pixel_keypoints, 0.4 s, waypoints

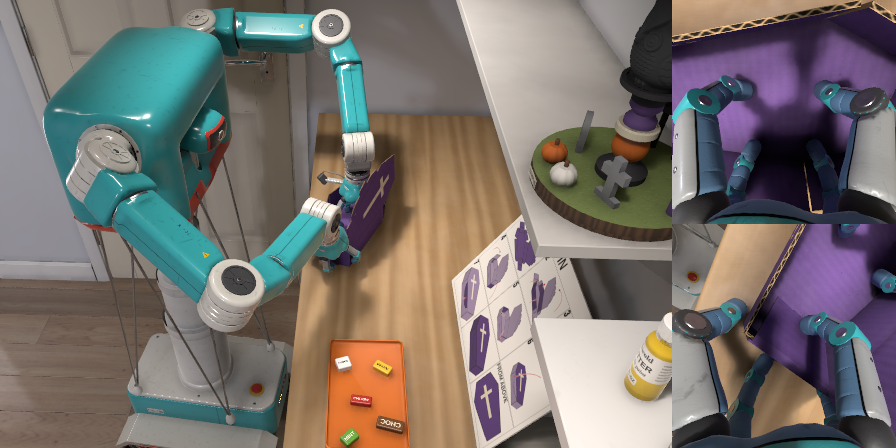R -3 73 1395, 14 40 91, 95 21 -23, 81, tips 0 -48 123, 27 0 125, 0 46 123, -24 0 124. L 51 -14 1506, 0 76 66, -48 -57 66, 70, tips 0 42 123, 42 0 123, 0 -42 123, -41 0 123. Base. Camera 998, 1 -75 -66

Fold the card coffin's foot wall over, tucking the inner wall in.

R490517500480539500517552501t500500500i493500501m500500500r507500501 L519438504510480503527508506t500500500i504500502m500500499r499500500 B500500500
